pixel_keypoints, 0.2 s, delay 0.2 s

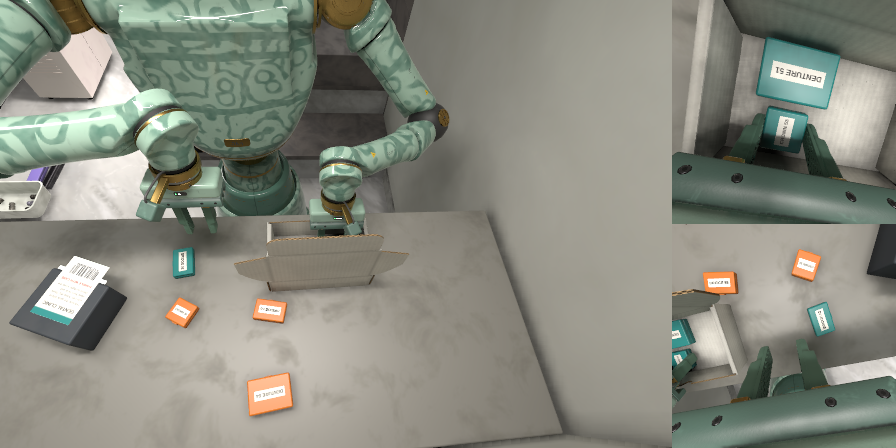R -245 3 581, -7 63 77, -99 4 -12, 30. L -5 46 736, -7 70 71, -99 3 -12, 45. Base. Camera 685, 8 -49 -87

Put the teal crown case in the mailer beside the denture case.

R345428500380500500351502500 L500471501481529500513528502 B500500500
